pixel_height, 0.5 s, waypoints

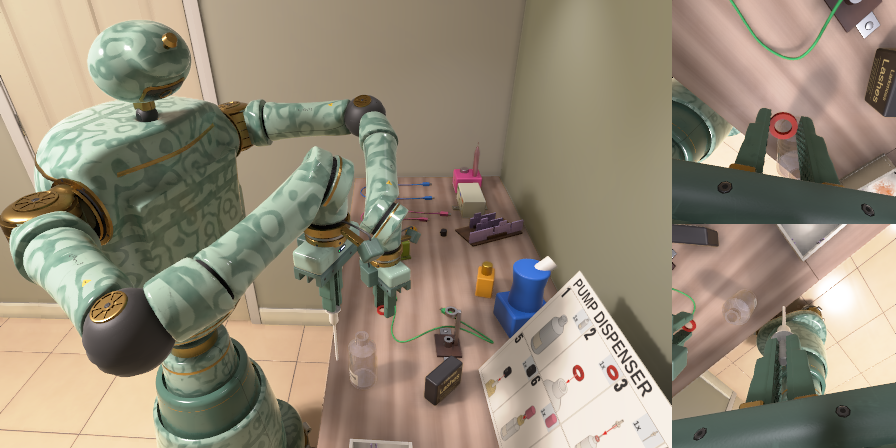R -33 463 536, 0 100 0, -53 0 -85, 7. L 63 617 690, 0 100 0, 48 0 -88, 25. Base. Camera 755, -3 52 86, 100 6 0

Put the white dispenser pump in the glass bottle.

R332299292500498500498 L384305137500500500498 B499498494
